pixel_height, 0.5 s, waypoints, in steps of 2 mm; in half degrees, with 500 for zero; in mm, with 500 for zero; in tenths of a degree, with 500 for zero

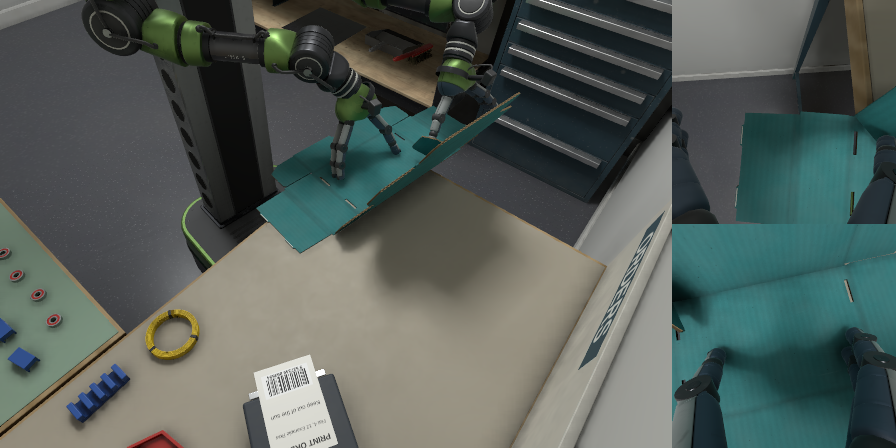R 76 608 656, 23 87 -43, -84 -4 -54, 126, tips 0 -75 145, 12 74 147, -12 72 147. L 289 596 743, 28 91 -32, -76 1 -65, 126, tips 0 103 127, 12 -102 129, -12 -102 129. Base. Camera 1447, 1 78 62, 100 -2 0

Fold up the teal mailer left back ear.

R366163414544501524491t500502501i500499500m500491503 L457141425488500489500t500501499i500500500m500500500 B500500500
